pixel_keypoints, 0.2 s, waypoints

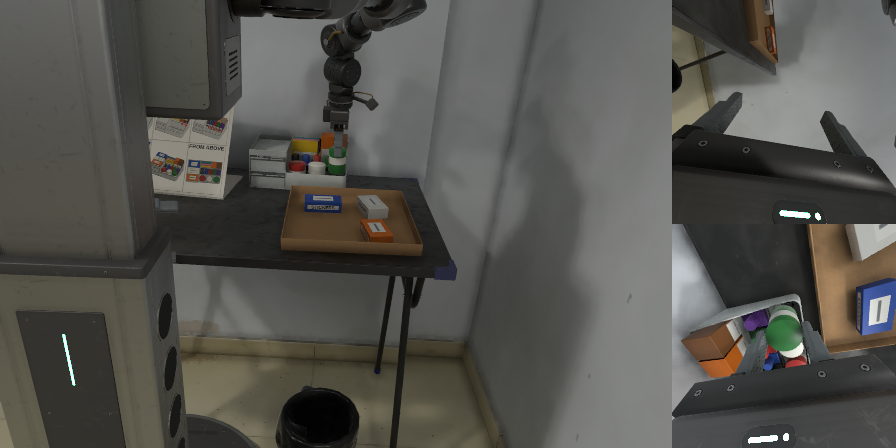R 7 -207 1326, -5 87 49, -4 49 -87, 48. L -284 16 826, 93 0 36, 25 -72 -64, 110. Base. Camera 1193, 6 -91 -41

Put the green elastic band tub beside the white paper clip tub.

R503334505502392503501404509 L256513500 B500500500
